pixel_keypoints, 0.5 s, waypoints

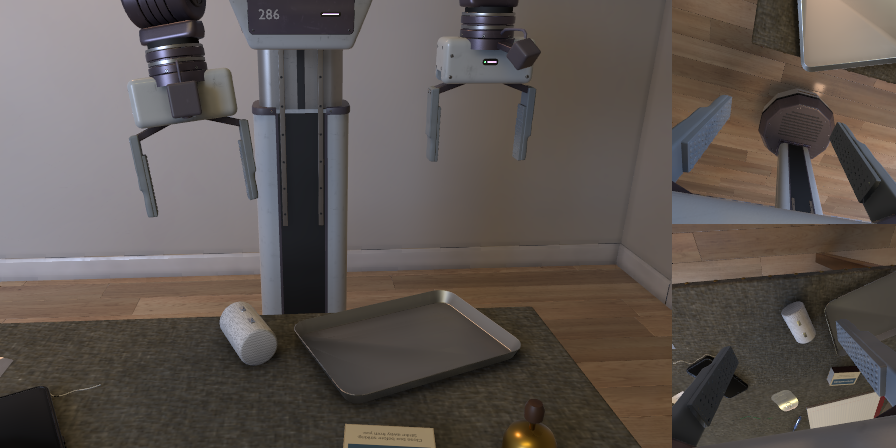R -155 -32 698, 14 97 21, 96 -18 22, 104. L 182 -96 779, 0 93 36, -100 2 -7, 104. Camera 388, 0 -94 -35

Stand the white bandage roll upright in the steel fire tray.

R360403516340579478442526505 L646245501590388500684386500
